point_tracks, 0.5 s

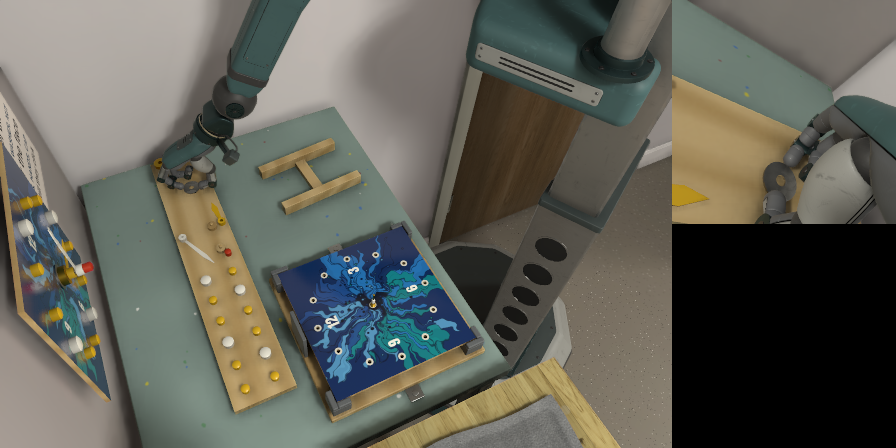R -285 -69 1092, 1 64 76, -100 3 -2, 15, tips 17 25 107, 17 66 108, 7 44 72. Base. Camera 840, -1 -60 -80
0: (177.0, 142.0, 1.000)
1: (199.7, 187.8, 1.092)
2: (181.6, 188.3, 1.091)
3: (0.017, 0.025, 0.107)
4: (0.017, 0.066, 0.108)
5: (0.007, 0.044, 0.072)
base: (0.000, 0.000, 0.000)

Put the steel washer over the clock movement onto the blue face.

0: (180.8, 143.5, 0.993)
1: (199.5, 189.5, 1.085)
2: (189.0, 189.9, 1.085)
3: (0.017, 0.027, 0.105)
4: (0.018, 0.062, 0.107)
5: (0.007, 0.044, 0.066)
